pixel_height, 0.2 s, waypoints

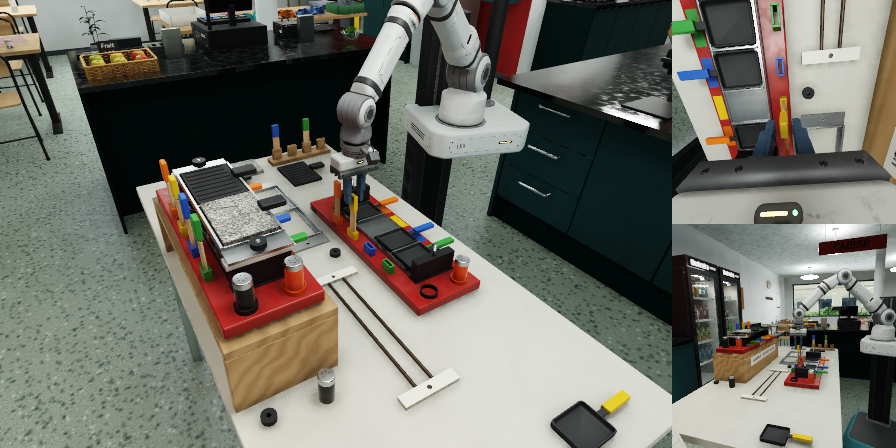R 44 565 962, 0 100 0, -86 0 -50, 24. Base. Camera 719, 0 56 83, 100 0 0

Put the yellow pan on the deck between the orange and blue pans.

R353179201500498500500 B500500500
